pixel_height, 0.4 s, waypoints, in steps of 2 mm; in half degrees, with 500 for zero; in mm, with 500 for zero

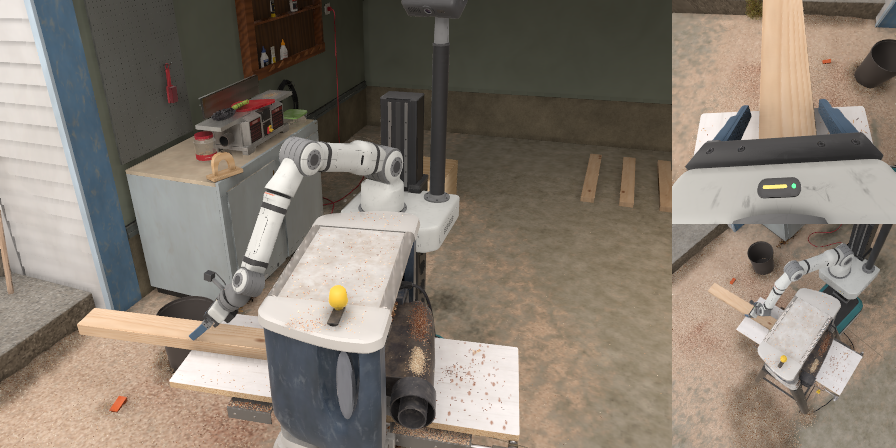R -433 999 1392, -70 70 16, 22 0 97, 99. Camera 1824, -2 45 89, 100 5 0

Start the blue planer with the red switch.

R212324420483478483442
